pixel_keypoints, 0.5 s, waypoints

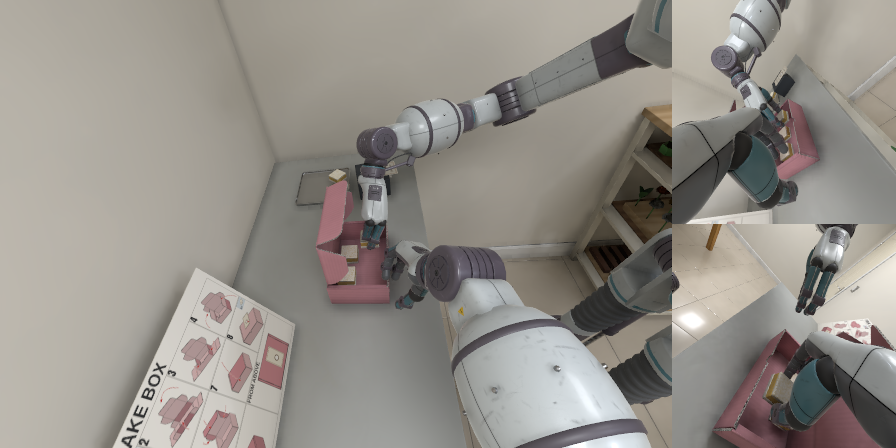R 96 33 891, -9 69 72, -9 71 -70, 26, tips 22 26 153, 22 90 154, 9 54 86. L 133 139 691, -26 67 69, 11 73 -67, 50, tips 22 -23 153, 30 -93 154, 6 -93 154. Base. Camera 1549, -17 -70 -69

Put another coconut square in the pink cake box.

R540495547533531539533545547t500503500i500497500m500500500 L584543500564617497556571503t500500500i500500500m500500500 B500500500
